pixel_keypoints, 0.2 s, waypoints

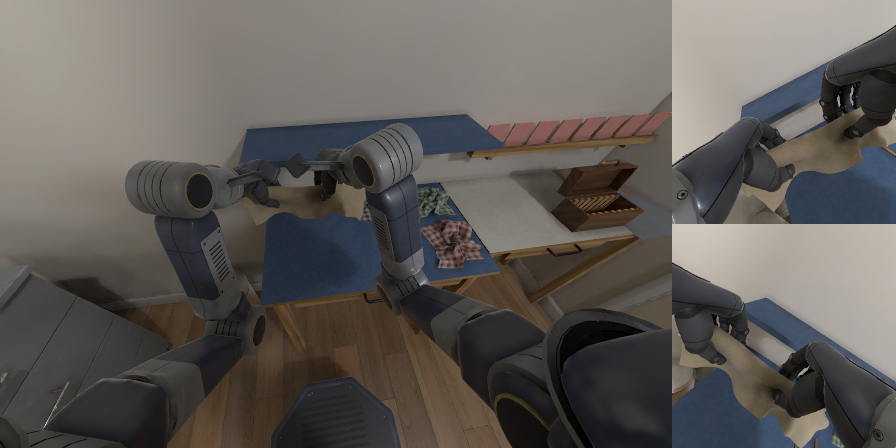R -30 -74 496, -23 50 84, -25 -86 44, 12, tips 15 33 124, 21 60 125, 4 60 125, -13 56 122, -28 57 109. L -134 -56 495, 25 43 87, 8 89 -46, 10, tips 15 -35 124, 21 -60 125, 4 -59 125, -13 -55 122, -28 -57 110. Base. Head -9 49. Camera 1442, 0 -66 -75

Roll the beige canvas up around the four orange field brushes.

R498361454486437470483423463t500503499i500499500m500500500r500500500l500501500 L401384458437449473437435466t500500500i500501499m500500500r500499500l500499500 B500500500 E499500
